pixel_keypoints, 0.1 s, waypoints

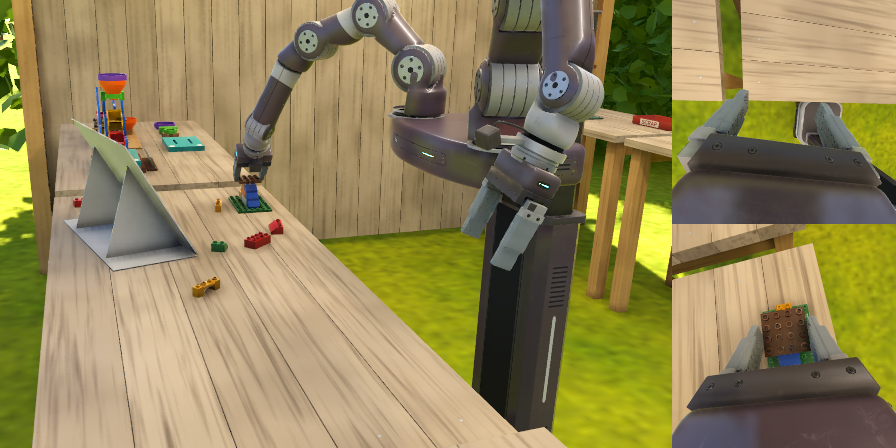R -248 -140 2002, -23 51 83, 95 -7 31, 63. L 208 26 961, -42 87 28, -21 -39 90, 94. Base. Camera 543, 3 -96 -29

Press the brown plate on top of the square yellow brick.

R419396502401433503426432501 L692410500634502500667553500 B500500500
